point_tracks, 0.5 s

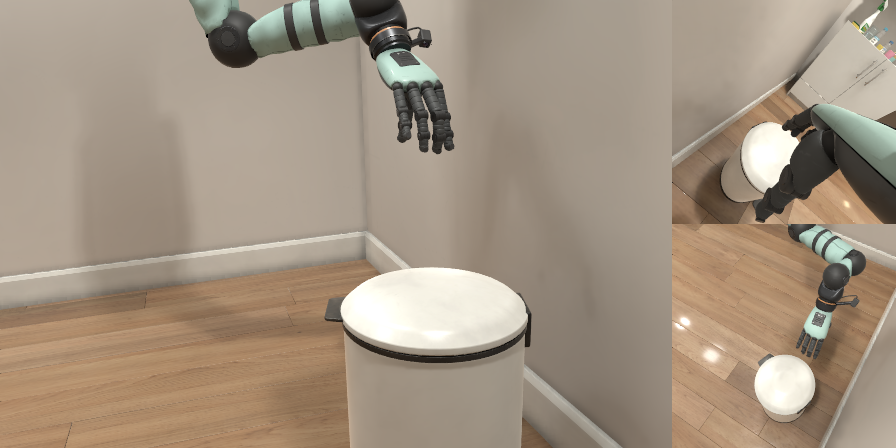R 129 -128 892, 6 96 27, 39 23 -89, 96, tips 15 -12 123, 26 105 124, 5 106 125, -16 106 122, -40 102 103. Base. Camera 688, -5 -96 -27
0: (419.0, 55.6, 0.859)
1: (401.7, 134.4, 0.944)
2: (441.4, 142.1, 0.840)
3: (0.015, -0.012, 0.123)
4: (0.026, 0.105, 0.124)
5: (0.005, 0.106, 0.125)
6: (-0.016, 0.106, 0.122)
7: (-0.040, 0.102, 0.103)
base: (0.000, 0.000, 0.000)

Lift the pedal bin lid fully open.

0: (419.5, 73.0, 0.866)
1: (402.3, 149.7, 0.950)
2: (441.8, 159.2, 0.847)
